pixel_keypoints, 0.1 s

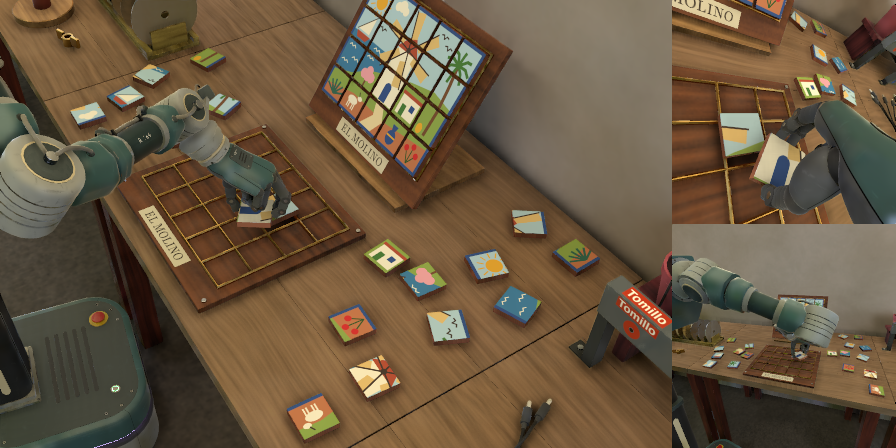R -137 -30 1379, 0 71 71, 100 7 -6, 53, tips 15 13 125, 24 80 126, 7 81 125, -10 42 57, -22 41 52. Base. Camera 1848, 1 -71 -71

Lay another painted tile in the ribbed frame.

R393375518383458512416450522t501513499i499493499m500493499r500501499l500500499
